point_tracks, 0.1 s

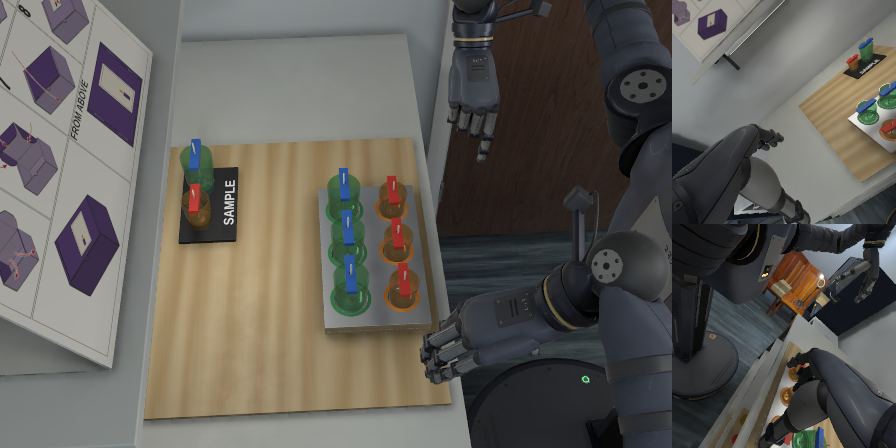R 226 -153 1225, 0 58 82, 5 82 -58, 72, tips 15 -12 123, 15 105 123, 7 44 74, -10 40 66, -21 39 59. L 168 144 874, 1 58 81, 100 -1 0, 96, tips 15 12 123, 21 -106 124, 4 -106 125, -13 -107 122, -28 -104 102. Camera 1140, 0 -58 -81
0: (487.2, 73.2, 1.127)
1: (470.3, 107.3, 1.251)
2: (479.4, 149.7, 1.198)
3: (0.015, -0.012, 0.123)
4: (0.015, 0.105, 0.123)
5: (0.007, 0.044, 0.074)
6: (-0.010, 0.040, 0.066)
7: (-0.021, 0.039, 0.059)
10: (498.1, 296.0, 0.776)
11: (531.0, 347.6, 0.874)
12: (430.2, 348.9, 0.874)
13: (0.015, 0.012, 0.123)
14: (0.021, -0.106, 0.124)
15: (0.004, -0.106, 0.125)
16: (-0.013, -0.107, 0.122)
17: (-0.028, -0.104, 0.102)

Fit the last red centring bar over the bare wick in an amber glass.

0: (489.6, 72.9, 1.127)
1: (472.9, 107.3, 1.252)
2: (482.2, 149.3, 1.199)
4: (0.015, 0.105, 0.124)
5: (0.007, 0.044, 0.073)
10: (497.2, 296.1, 0.777)
11: (530.2, 347.7, 0.874)
12: (429.5, 349.0, 0.874)
